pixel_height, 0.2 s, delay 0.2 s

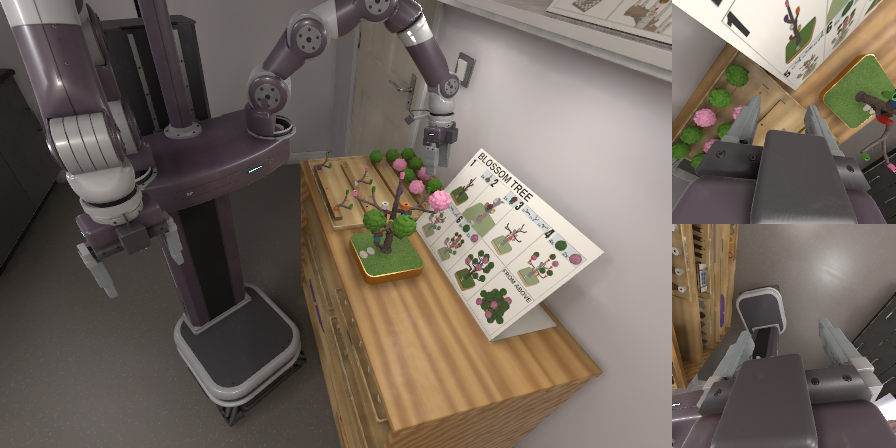R -282 433 374, 0 100 0, -71 0 -70, 94. L 325 500 869, 14 98 -17, -67 -3 -74, 64. Base. Camera 701, 4 65 76, 100 -6 0

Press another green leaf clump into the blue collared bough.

R144269268500500500500 L440176132502491499500 B500500500
